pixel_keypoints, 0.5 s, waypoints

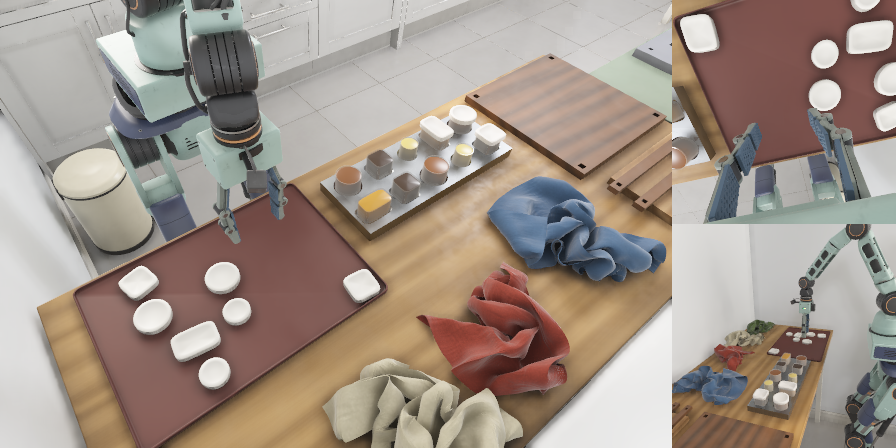R -132 -9 720, -2 62 79, -79 47 -39, 70. Base. Camera 669, 2 -62 -78

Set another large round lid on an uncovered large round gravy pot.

R366488515406536513356577513 B499500500
